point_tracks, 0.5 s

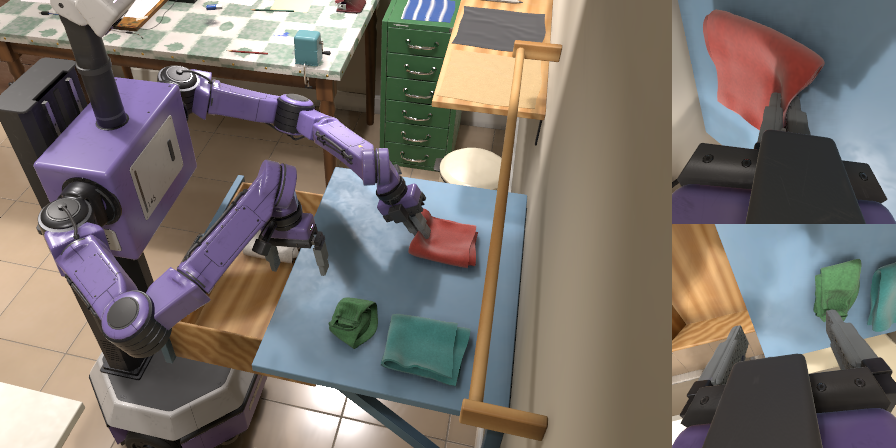R -74 82 1292, 17 73 66, 95 6 -31, 94. L 200 19 1494, 55 69 48, -80 26 55, 9. Base. Camera 1865, -3 -72 -70
0: (285.2, 219.6, 1.213)
1: (272.1, 261.5, 1.309)
2: (325.1, 265.9, 1.274)
10: (395.2, 194.7, 1.437)
11: (415.8, 232.9, 1.502)
12: (426.8, 229.8, 1.486)
base: (0.000, 0.000, 0.000)

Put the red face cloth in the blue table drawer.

0: (285.1, 219.5, 1.213)
1: (272.0, 261.5, 1.309)
2: (325.0, 265.9, 1.274)
10: (394.0, 180.3, 1.409)
11: (414.6, 220.0, 1.475)
12: (424.9, 217.1, 1.460)
